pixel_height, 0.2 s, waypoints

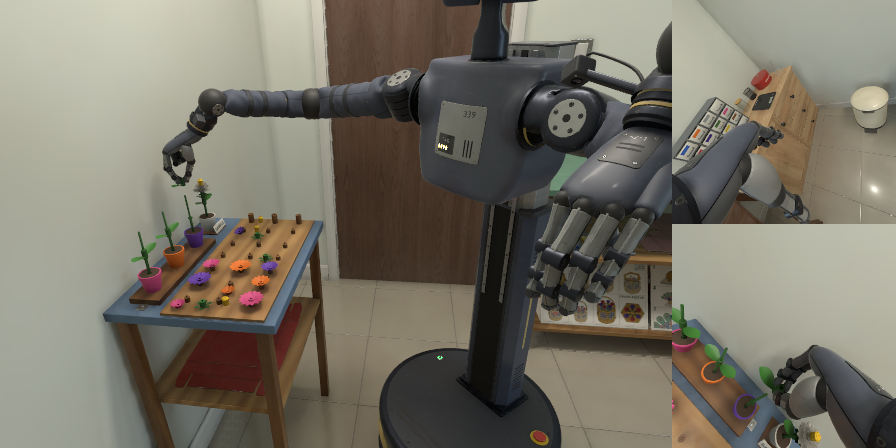R -438 364 1111, -4 100 -1, -100 -4 -9, 4, tips 16 37 124, 24 57 126, 7 56 125, -10 42 56, -22 42 51. L 224 228 357, 0 100 0, 85 0 53, 96, tips 15 12 123, 21 -106 124, 4 -106 125, -13 -107 122, -28 -104 102. Base. Camera 588, -2 43 90, 100 5 0

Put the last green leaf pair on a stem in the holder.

R182182208501504510496t500510497i498494498m500496498r500500500l501500500 L577268360 B500500500
